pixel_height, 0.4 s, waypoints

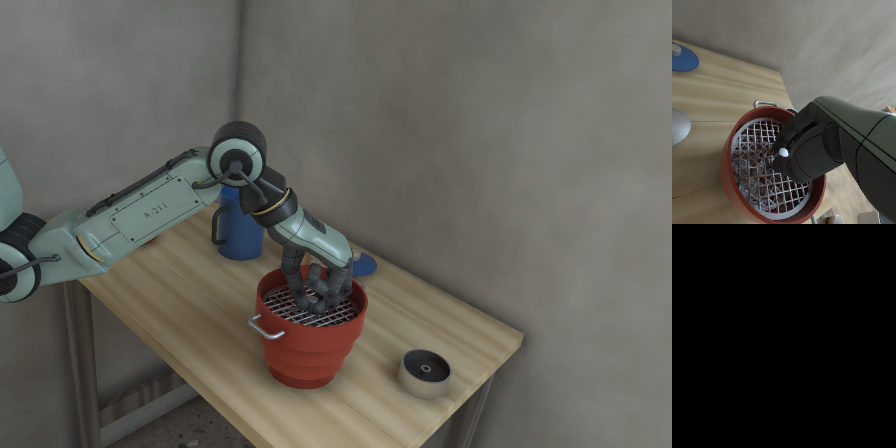R 27 459 677, 0 100 0, 99 0 13, 4, tips 19 45 148, 31 68 150, 8 67 149, -14 52 67. Base. Camera 589, 6 43 90, 99 -14 0

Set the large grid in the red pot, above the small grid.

R309301125500500499505t500497500i500503500m500503500r500499500 B500500500
